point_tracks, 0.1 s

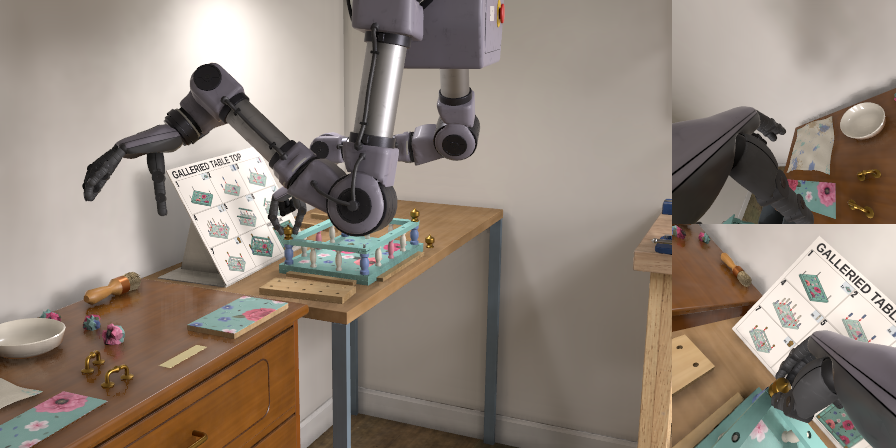R -115 13 2115, 1 97 23, -99 -2 15, 16, tips 14 31 124, 22 63 125, 5 62 125, -12 43 56, -28 40 51. L -342 -37 1434, -20 98 -6, 96 21 18, 96, tips 15 12 123, 26 -105 124, 5 -106 125, -16 -106 122, -40 -102 103. Base. Camera 604, -1 -97 -23
0: (286.3, 179.2, 2.087)
1: (294.8, 228.4, 2.112)
2: (280.0, 228.0, 2.117)
3: (0.014, 0.031, 0.124)
4: (0.022, 0.063, 0.125)
5: (0.005, 0.062, 0.125)
6: (-0.012, 0.043, 0.056)
7: (-0.028, 0.040, 0.051)
10: (141.7, 129.1, 1.441)
11: (161.1, 207.8, 1.444)
12: (90.0, 192.6, 1.423)
13: (0.015, 0.012, 0.123)
14: (0.026, -0.105, 0.124)
15: (0.005, -0.106, 0.125)
16: (-0.016, -0.106, 0.122)
17: (-0.040, -0.102, 0.103)
base: (0.000, 0.000, 0.000)

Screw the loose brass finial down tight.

0: (285.4, 179.1, 2.087)
1: (290.7, 228.3, 2.112)
2: (282.4, 227.8, 2.118)
3: (0.022, 0.071, 0.103)
4: (0.020, 0.043, 0.116)
5: (0.005, 0.044, 0.115)
7: (-0.027, 0.040, 0.051)
10: (141.3, 128.9, 1.441)
11: (160.7, 207.7, 1.444)
12: (89.6, 192.3, 1.423)
